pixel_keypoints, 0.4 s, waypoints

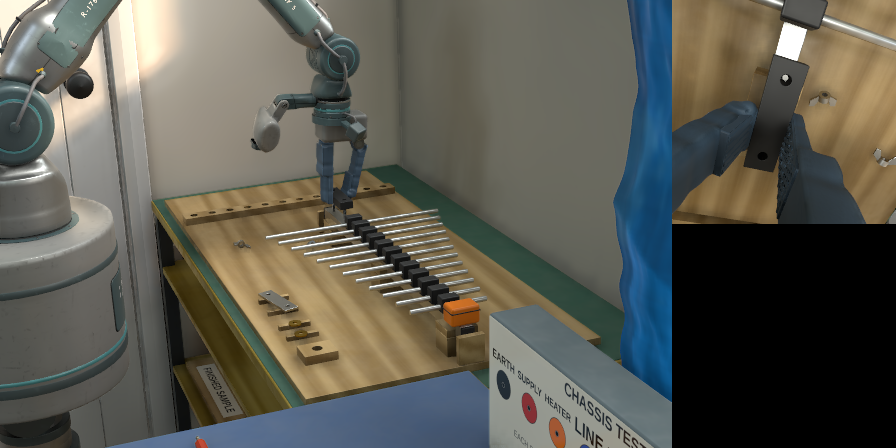R -10 -51 1981, -2 95 32, -94 9 -32, 22. Base. Camera 707, -5 -94 -33

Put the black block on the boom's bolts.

R495378504503475504486477505 B500500500
